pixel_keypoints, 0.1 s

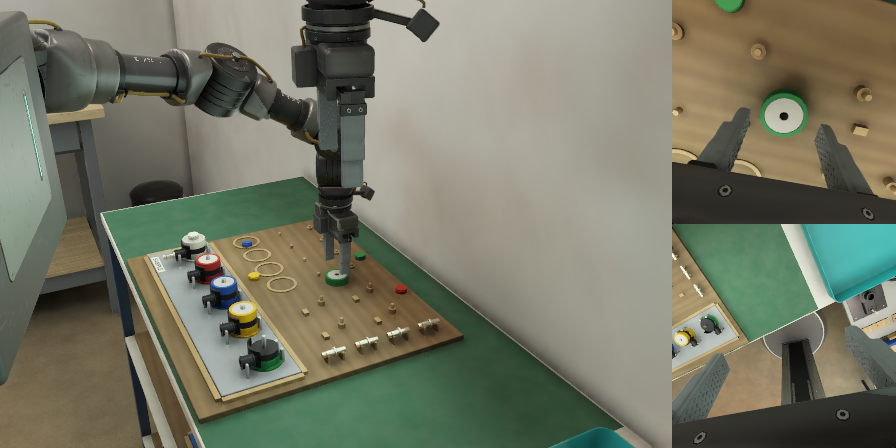R 3 -73 708, 1 91 42, 21 41 -89, 110. L 1 77 1407, 2 91 41, 44 36 -82, 62. Base. Camera 1539, -1 -91 -42

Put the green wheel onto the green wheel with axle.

R501222500 L498481502508571503491547503 B500500500
